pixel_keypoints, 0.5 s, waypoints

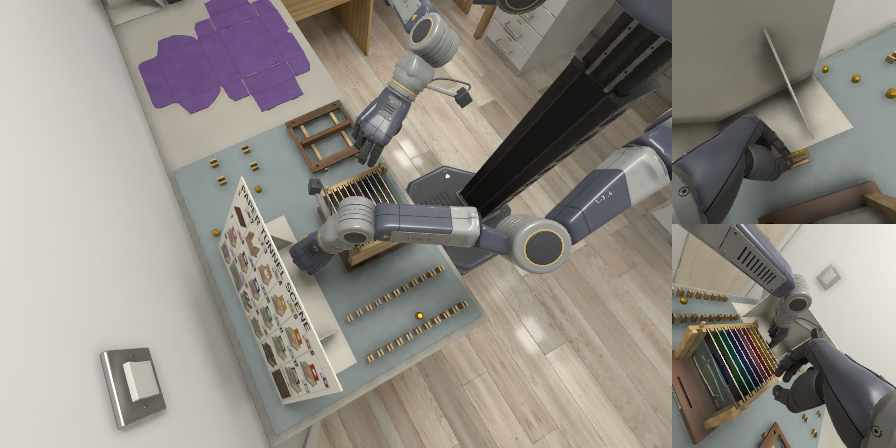R 77 -148 677, -22 42 88, -55 70 -47, 11, tips 16 34 124, 24 60 125, 6 60 125, -10 40 66, -21 39 60. L -62 59 758, 3 8 100, 84 -54 2, 0, tips 15 -42 124, 16 -55 125, 6 -45 63, -10 -41 57, -22 -41 51. Base. Camera 813, -1 -33 -94

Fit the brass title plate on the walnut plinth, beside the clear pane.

R543320585527372572524389567t500500500i500500500m500500500r500500499l500500500 L479497345483503372475510369t502490496i502512495m500501500r500498499l500499499 B500500500
